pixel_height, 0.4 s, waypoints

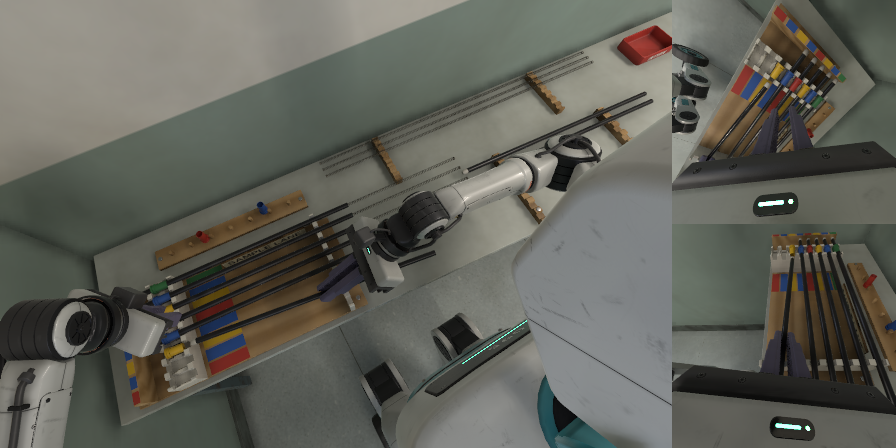R -75 692 140, -67 67 -32, -31 14 94, 11. L -350 606 84, -8 98 18, -93 -14 34, 20. Base. Camera 775, -7 92 38, 100 8 0

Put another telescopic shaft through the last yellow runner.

R318292082500500500489 L165315168
